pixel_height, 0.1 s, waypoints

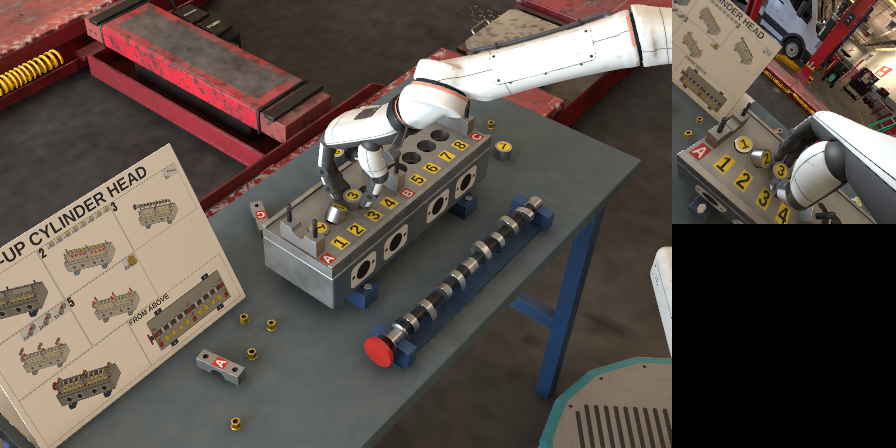R 28 1022 1166, -1 100 2, -84 -2 55, 28, tips 21 40 177, 33 88 178, 9 90 178, -14 61 79, -32 59 72. Base. Camera 1178, 0 68 73, 100 0 0

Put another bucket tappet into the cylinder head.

R351183176500500499504t500498500i500503500m500503500r500500500l501500501 B500500500
